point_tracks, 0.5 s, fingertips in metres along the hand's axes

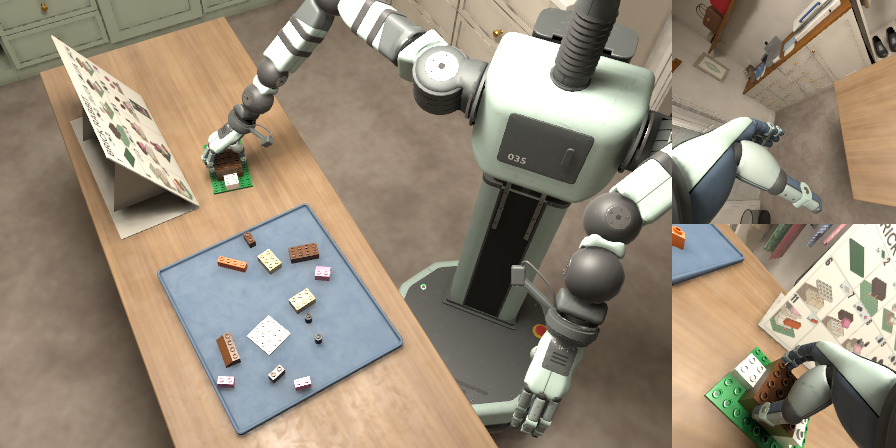R -261 -143 1610, 1 59 81, -96 23 -16, 58, tips 14 2 104, 20 73 105, 6 73 105, -9 36 47. L 267 232 927, 0 57 82, 41 -75 52, 81, tips 13 10 103, 18 -89 104, 3 -89 105, -11 -90 102. Base. Camera 1280, 0 -58 -82
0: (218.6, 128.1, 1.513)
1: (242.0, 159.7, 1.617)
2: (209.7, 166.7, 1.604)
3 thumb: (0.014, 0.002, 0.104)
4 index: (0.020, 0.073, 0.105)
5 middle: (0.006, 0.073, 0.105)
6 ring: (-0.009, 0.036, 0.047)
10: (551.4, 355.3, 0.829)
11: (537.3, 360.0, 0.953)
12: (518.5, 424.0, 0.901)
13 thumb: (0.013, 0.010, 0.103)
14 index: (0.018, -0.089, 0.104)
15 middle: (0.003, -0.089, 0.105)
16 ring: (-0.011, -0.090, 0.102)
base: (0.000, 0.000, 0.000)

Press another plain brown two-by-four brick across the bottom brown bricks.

0: (218.1, 127.1, 1.509)
1: (243.6, 158.3, 1.613)
2: (208.2, 166.2, 1.600)
3 thumb: (0.014, -0.003, 0.104)
4 index: (0.020, 0.078, 0.105)
5 middle: (0.006, 0.077, 0.105)
6 ring: (-0.008, 0.036, 0.047)
10: (550.2, 354.5, 0.829)
11: (536.4, 359.3, 0.953)
12: (517.5, 423.3, 0.901)
base: (0.000, 0.000, -0.001)
